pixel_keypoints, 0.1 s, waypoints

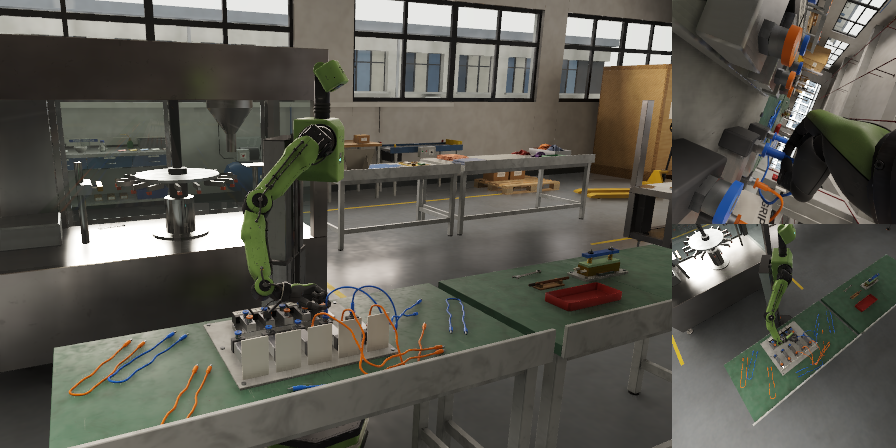R -22 271 1731, 86 39 -34, 44 -22 87, 0, tips 15 40 105, 19 56 108, 7 44 64, -10 42 57. Base. Camera 1629, 1 -97 -24

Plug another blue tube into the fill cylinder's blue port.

R460602501490628500492625500t507526478i507472477m500501499r500501499 B500500500
